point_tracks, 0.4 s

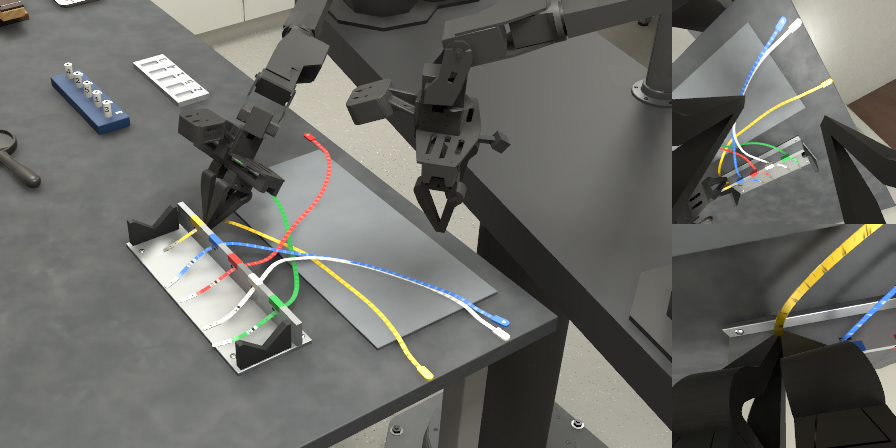R -171 -3 1410, -45 88 16, 66 45 -61, 0. L 122 -20 1186, -2 81 59, -26 56 -78, 65. Camera 859, 1 -81 -59
0: (247.0, 141.1, 1.391)
1: (203.6, 217.2, 1.416)
2: (212.3, 223.8, 1.404)
10: (451.8, 112.8, 1.115)
11: (435.6, 226.5, 1.152)
12: (448.9, 184.9, 1.219)

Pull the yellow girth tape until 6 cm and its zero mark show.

0: (245.7, 141.6, 1.389)
1: (197.5, 214.0, 1.422)
2: (216.5, 228.7, 1.395)
10: (452.0, 112.7, 1.115)
11: (435.7, 226.4, 1.152)
12: (449.1, 184.8, 1.219)
